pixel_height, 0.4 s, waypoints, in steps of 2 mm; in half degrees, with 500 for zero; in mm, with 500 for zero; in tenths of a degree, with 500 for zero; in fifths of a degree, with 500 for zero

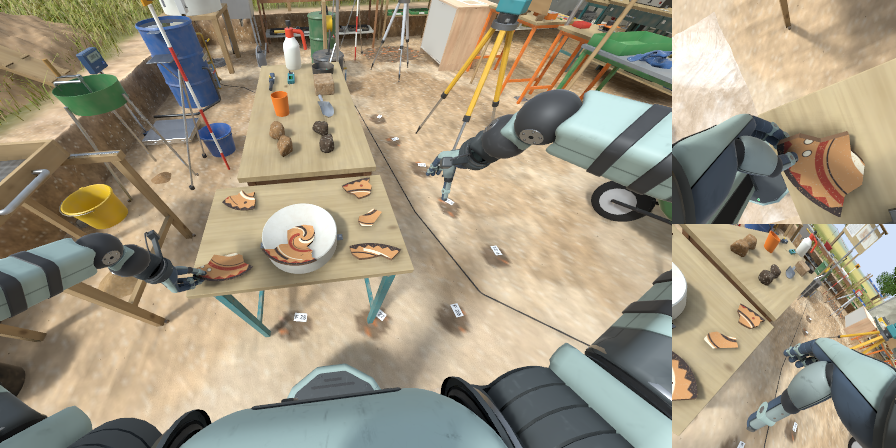R 256 397 429, -7 99 -8, -7 7 99, 81, tips 13 -10 103, 18 89 104, 3 90 105, -11 90 102. L -407 623 286, 62 65 44, 53 -76 37, 3, tips 13 -36 103, 19 -52 104, 5 -52 105, -8 -34 50. Base. Head -6 52. Camera 1491, -1 80 61, 100 1 0

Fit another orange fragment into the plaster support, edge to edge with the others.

R437183547500500500500 L186260477509500488497t502487495i499502499m500509497r499499497 B500500500 E501499
